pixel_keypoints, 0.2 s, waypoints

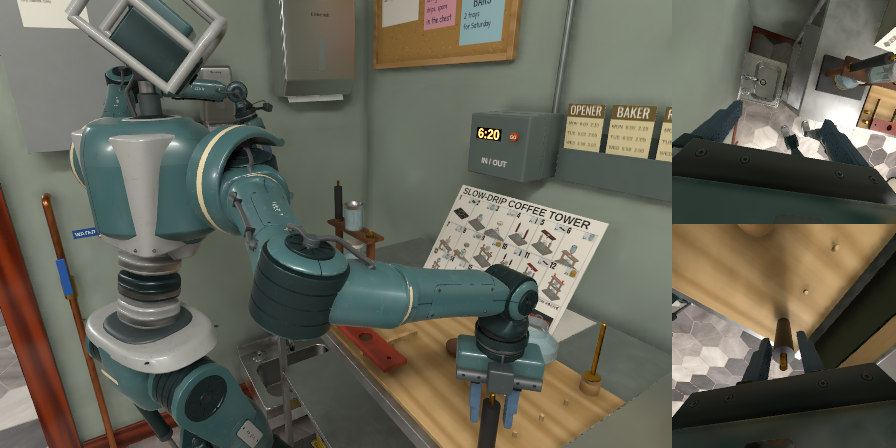R 233 286 603, 3 94 33, 96 6 -26, 36. L -232 -216 1283, 32 86 39, 50 20 -84, 110. Base. Camera 566, -2 -94 -33

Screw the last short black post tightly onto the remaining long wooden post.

R661686502633780502672790502 L412344500 B500500500
